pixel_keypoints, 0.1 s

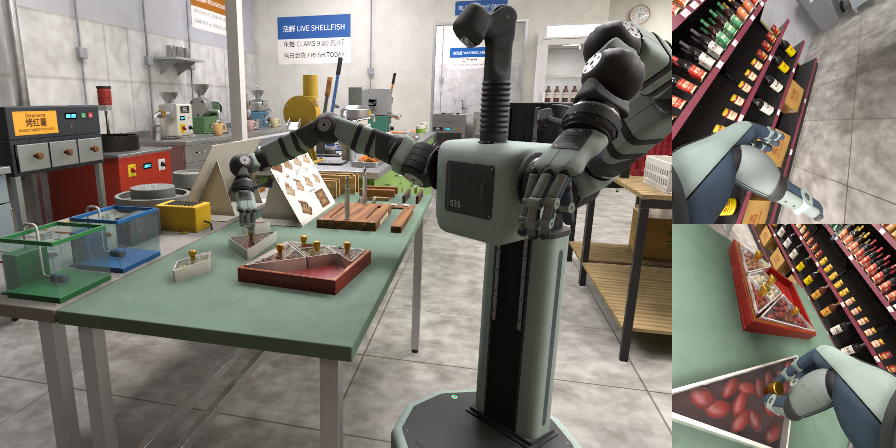R -240 21 1454, 1 97 23, 24 22 -95, 9, tips 13 23 104, 13 51 106, 5 36 62, -8 34 56. L 263 -1 633, -1 97 23, 77 -14 62, 81, tips 13 10 103, 18 -89 104, 3 -89 105, -11 -90 102. Base. Camera 411, 0 -97 -23

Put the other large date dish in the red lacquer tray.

R413447500414509497415511503t501510498i502491497m500500498r500500498 L720350500 B500500500
